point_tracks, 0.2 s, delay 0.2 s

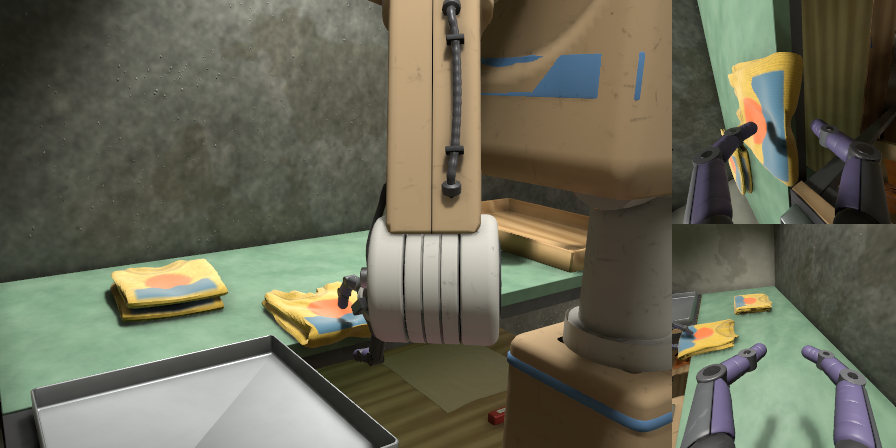R 190 -134 1208, -93 37 -1, -11 -24 96, 40, tips 0 -29 146, 0 28 147. L 24 152 890, -30 43 85, 28 89 -35, 63, tips 0 40 146, 0 -39 146. Base. Camera 1175, 1 -97 -24
0: (485.9, 133.2, 1.209)
1: (434.2, 157.7, 1.179)
2: (426.4, 153.6, 1.238)
3: (0.000, -0.029, 0.146)
4: (0.000, 0.028, 0.147)
10: (380.7, 300.3, 0.788)
11: (359.4, 353.9, 0.876)
12: (342.9, 300.3, 0.905)
13: (0.000, 0.040, 0.146)
14: (0.000, -0.039, 0.146)
base: (0.000, 0.000, 0.000)

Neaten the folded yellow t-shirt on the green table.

0: (485.9, 133.2, 1.209)
1: (434.2, 157.7, 1.179)
2: (426.4, 153.6, 1.237)
4: (0.000, 0.029, 0.147)
10: (376.4, 299.4, 0.798)
11: (355.3, 352.1, 0.886)
12: (339.4, 298.9, 0.915)
14: (0.000, -0.040, 0.146)
